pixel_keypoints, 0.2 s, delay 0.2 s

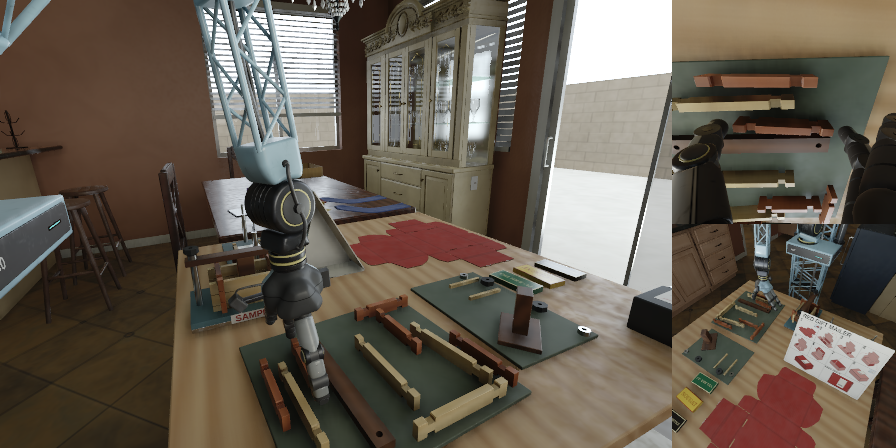R -59 232 599, 10 95 31, -39 -25 89, 152, tips 0 -89 176, 30 124 157, 0 87 178, -30 124 157. Base. Camera 439, -4 -96 -29

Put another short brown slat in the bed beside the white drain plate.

R458611503484749503454661503t500500500i500500500m500499500r500500500 B500500500
